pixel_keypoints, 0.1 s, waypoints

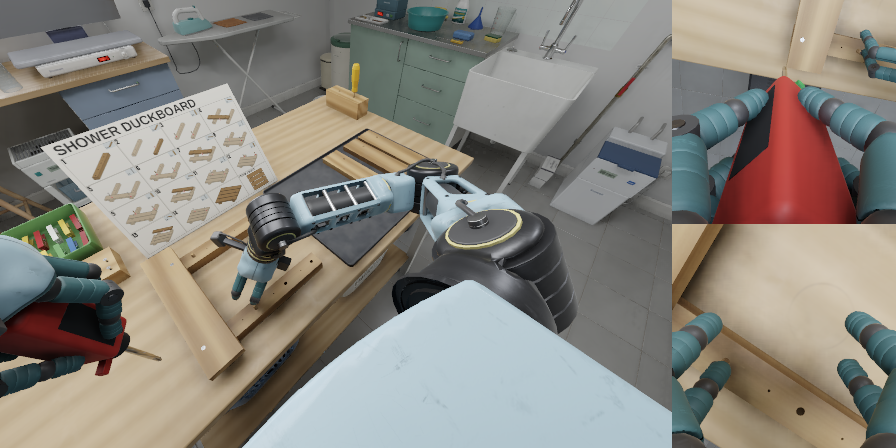R -178 116 532, -38 54 75, 17 -76 63, 78, tips 19 -47 131, 19 47 131, -19 47 131, -19 -47 130. L -251 108 239, 0 62 78, 55 -66 52, 16, tips 21 16 129, 19 -17 130, -19 -16 129, -19 18 130. Base. Head -46 52. Camera 555, 0 -62 -78

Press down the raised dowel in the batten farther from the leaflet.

R428552540411618536428554536t500501500i500500500m500500500r500500501 L108579500256646485230676515t498470482i500544469m500545459r500456469 B500500501 E501500
